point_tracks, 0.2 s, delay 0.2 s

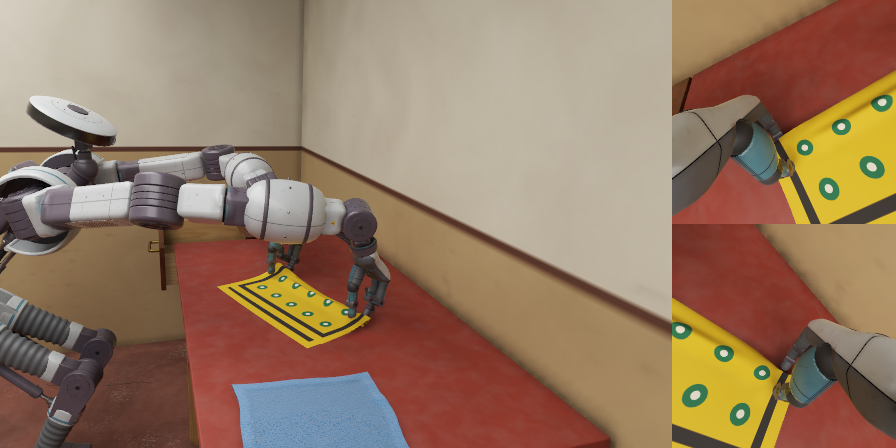R 61 218 1318, -27 96 6, 74 17 65, 15, tips 21 33 153, 23 82 155, 9 54 88. L -170 136 1587, -28 96 5, -74 -18 -65, 16, tips 21 -32 153, 23 -83 155, 9 -54 88. Base. Camera 1379, 4 -96 -26
0: (372.8, 264.2, 1.311)
1: (354.5, 309.7, 1.306)
2: (364.5, 310.5, 1.329)
3: (0.021, 0.033, 0.153)
4: (0.023, 0.082, 0.155)
5: (0.009, 0.054, 0.088)
10: (289.3, 230.0, 1.581)
11: (273.6, 267.5, 1.576)
12: (283.2, 269.0, 1.599)
13: (0.021, -0.032, 0.153)
14: (0.023, -0.083, 0.155)
15: (0.009, -0.054, 0.088)
base: (0.000, 0.000, 0.000)

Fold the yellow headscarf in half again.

0: (373.9, 263.6, 1.312)
1: (355.4, 309.0, 1.307)
2: (365.9, 310.0, 1.331)
3: (0.021, 0.032, 0.153)
4: (0.023, 0.084, 0.155)
5: (0.009, 0.054, 0.093)
10: (289.9, 229.5, 1.582)
11: (274.0, 267.0, 1.576)
12: (284.0, 268.5, 1.601)
14: (0.023, -0.084, 0.154)
15: (0.008, -0.054, 0.093)
